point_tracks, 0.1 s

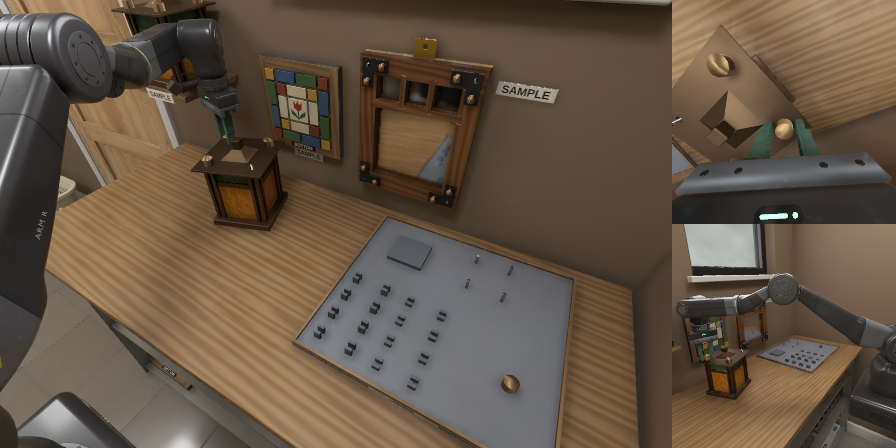R -277 -223 881, 3 76 65, -65 -48 58, 32. Base. Camera 596, -3 -75 -66
0: (214.1, 87.9, 0.803)
1: (231.3, 138.9, 0.866)
2: (221.7, 132.2, 0.896)
base: (0.000, 0.000, 0.000)

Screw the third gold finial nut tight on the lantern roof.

0: (214.8, 87.9, 0.803)
1: (229.5, 136.4, 0.877)
2: (223.9, 134.6, 0.886)
